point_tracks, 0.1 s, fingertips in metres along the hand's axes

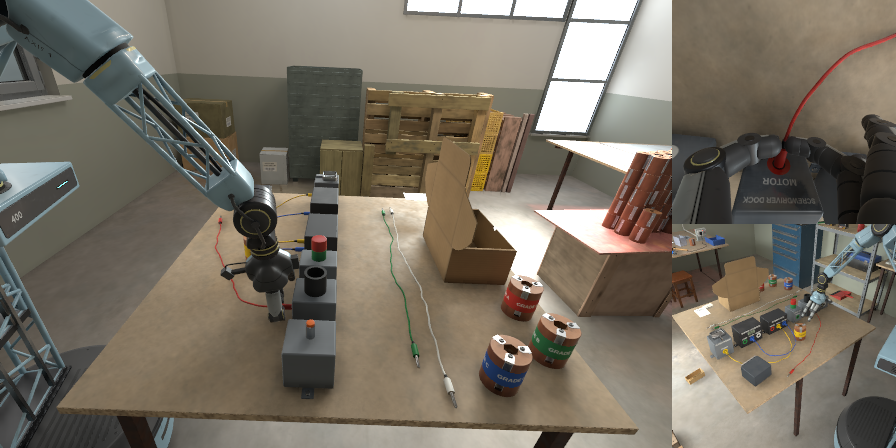R -135 203 775, 8 83 56, -15 -55 83, 3, tips 0 -15 157, 30 107 170, 0 11 159, -30 105 171. Base. Camera 1360, 4 -89 -46
0: (269.8, 270.1, 0.708)
1: (279.2, 310.6, 0.766)
2: (279.2, 303.3, 0.785)
3 thumb: (0.000, -0.015, 0.157)
4 index: (0.030, 0.107, 0.170)
5 middle: (0.000, 0.011, 0.159)
6 ring: (-0.030, 0.105, 0.171)
base: (0.000, 0.000, 0.000)

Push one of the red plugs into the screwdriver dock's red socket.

0: (268.7, 270.1, 0.708)
1: (278.3, 314.2, 0.756)
2: (278.2, 299.9, 0.794)
3 thumb: (0.000, -0.026, 0.158)
4 index: (0.030, 0.123, 0.158)
5 middle: (0.000, 0.025, 0.160)
6 ring: (-0.030, 0.123, 0.158)
